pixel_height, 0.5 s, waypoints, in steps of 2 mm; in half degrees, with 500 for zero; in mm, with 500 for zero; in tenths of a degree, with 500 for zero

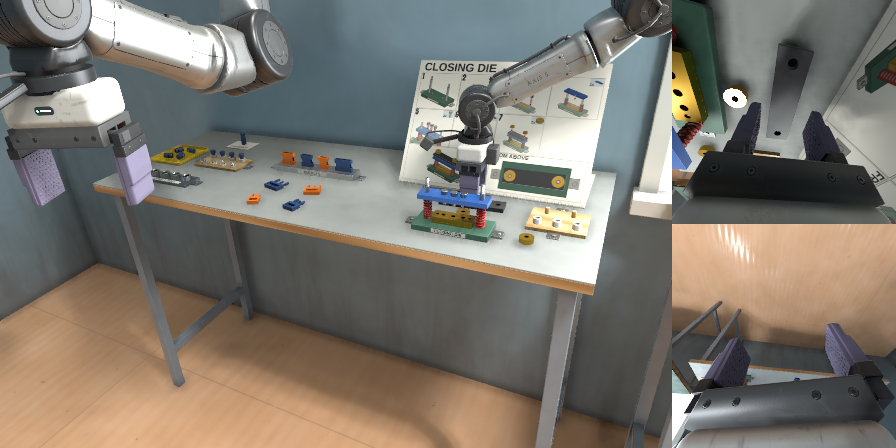R -265 185 470, 0 100 0, -99 0 16, 94. L 259 456 998, 0 100 0, 46 0 89, 54. Base. Camera 1304, -4 47 88, 100 8 0

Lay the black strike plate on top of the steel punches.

L471197408500500500457 B500500500
